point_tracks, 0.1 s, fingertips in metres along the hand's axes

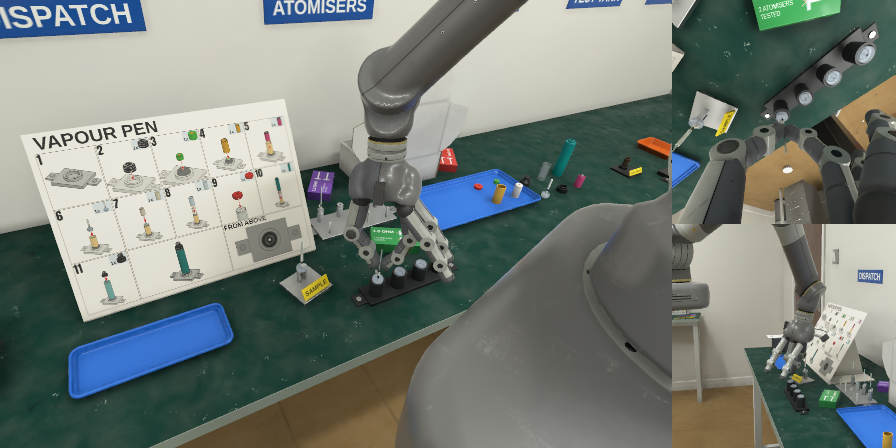R 76 57 689, 0 91 42, 97 11 -23, 0, tips 0 -11 176, 30 110 168, 0 9 178, -30 110 168. Camera 1354, 6 -79 -61
0: (383.5, 189.9, 0.639)
1: (373.9, 255.3, 0.692)
2: (385.5, 256.9, 0.687)
3 thumb: (0.000, -0.011, 0.176)
4 index: (0.030, 0.110, 0.168)
5 middle: (0.000, 0.009, 0.178)
6 ring: (-0.030, 0.110, 0.168)

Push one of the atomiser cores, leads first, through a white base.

0: (383.0, 190.7, 0.641)
1: (373.4, 255.8, 0.694)
2: (385.0, 257.4, 0.689)
3 thumb: (0.000, -0.009, 0.175)
5 middle: (0.000, 0.004, 0.176)
